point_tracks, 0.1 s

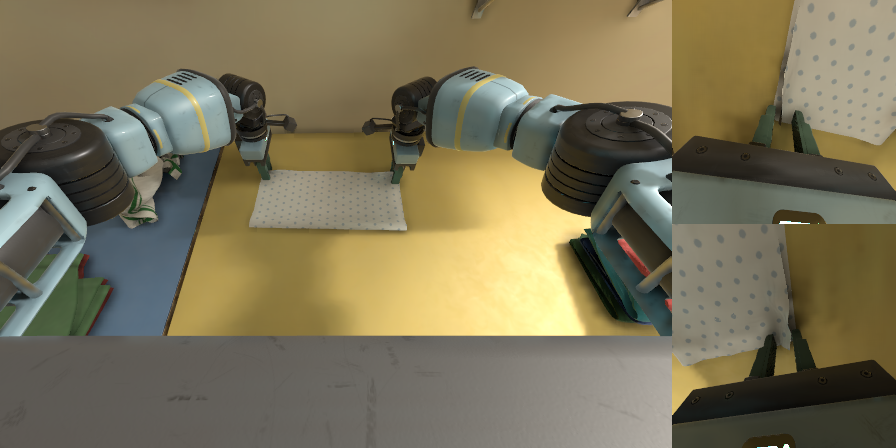R 156 -130 669, 0 53 85, 1 -85 53, 24. L -186 -142 676, 0 52 85, -1 85 -52, 24. Base. Head 0 58. Camera 516, 0 -53 -85
0: (404.4, 136.7, 0.567)
1: (395.0, 180.2, 0.657)
2: (393.2, 168.0, 0.680)
10: (253.1, 132.7, 0.574)
11: (264.4, 176.2, 0.664)
12: (266.9, 163.9, 0.688)
base: (0.000, 0.000, 0.000)
head: (0.000, 1.012)

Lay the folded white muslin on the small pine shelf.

0: (403.8, 134.6, 0.572)
1: (394.3, 177.0, 0.665)
2: (392.6, 164.5, 0.686)
10: (253.8, 130.9, 0.579)
11: (265.3, 173.1, 0.673)
12: (267.6, 160.6, 0.695)
